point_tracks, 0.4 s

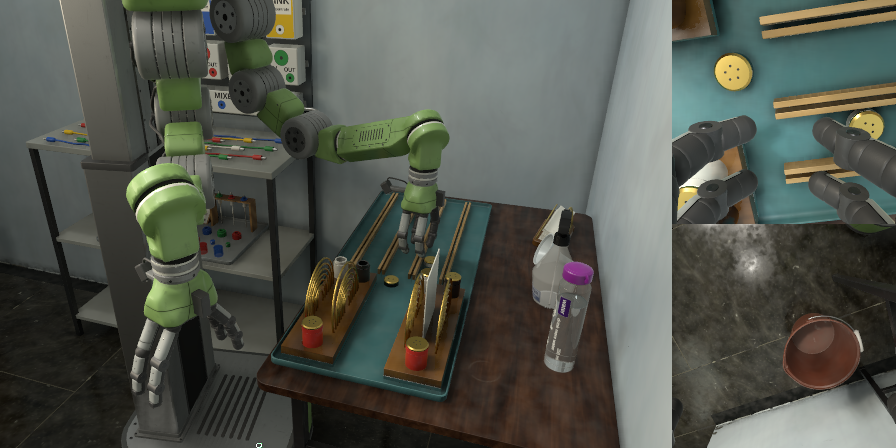R -206 197 820, 1 89 45, 61 -36 70, 126, tips 18 -74 147, 18 74 147, -18 74 147, -18 -74 147. L 179 45 1258, 0 90 44, 48 -39 79, 32, tips 18 24 147, 18 -24 146, -18 -24 147, -18 24 146. Base. Camera 698, -1 -89 -45
0: (179.1, 290.6, 0.766)
1: (146.5, 390.4, 0.769)
2: (228.1, 336.0, 0.871)
3: (0.018, -0.074, 0.147)
4: (0.018, 0.074, 0.147)
5: (-0.018, 0.074, 0.147)
6: (-0.018, -0.074, 0.147)
10: (420.6, 193.2, 1.204)
11: (421.3, 238.8, 1.278)
12: (412.6, 248.8, 1.237)
13: (0.018, 0.024, 0.147)
14: (0.018, -0.024, 0.146)
15: (-0.018, -0.024, 0.147)
16: (-0.018, 0.024, 0.146)
base: (0.000, 0.000, 0.000)

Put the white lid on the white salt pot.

0: (179.1, 290.7, 0.766)
1: (146.5, 390.5, 0.769)
2: (228.1, 336.1, 0.871)
10: (436.2, 200.5, 1.273)
11: (434.5, 243.0, 1.349)
12: (429.9, 253.3, 1.305)
13: (0.018, 0.023, 0.147)
16: (-0.018, 0.024, 0.147)
